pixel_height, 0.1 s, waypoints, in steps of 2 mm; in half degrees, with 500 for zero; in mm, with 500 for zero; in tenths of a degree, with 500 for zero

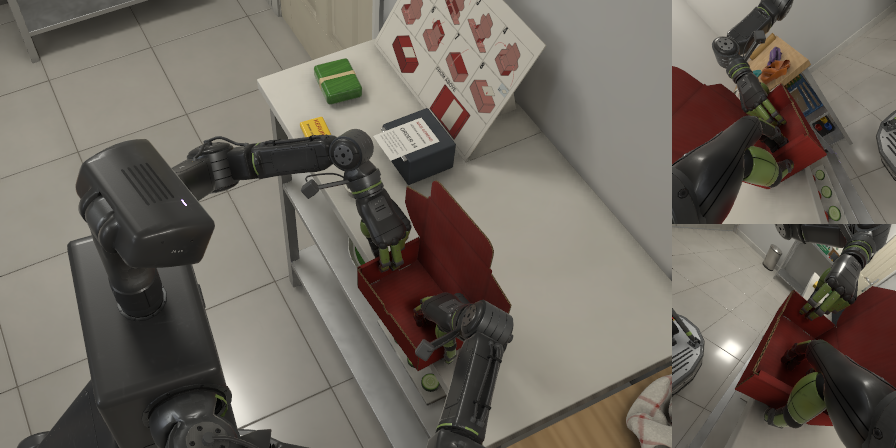R 152 1378 779, 0 100 1, -45 0 90, 70, tips 15 4 124, 23 91 125, 6 86 124, -10 41 65, -22 40 58. L 58 1343 926, 8 99 -13, -50 15 85, 4, tips 16 -40 123, 23 -59 124, 5 -59 124, -10 -43 56, -22 -42 51. Base. Camera 2244, -2 80 60, 100 2 0

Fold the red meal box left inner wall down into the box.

R434345424493499498499t500501500i500500500m501500502r500500500l500500499 L382264447505500503497t503476489i499505499m501505498r500500500l500500500 B500500500
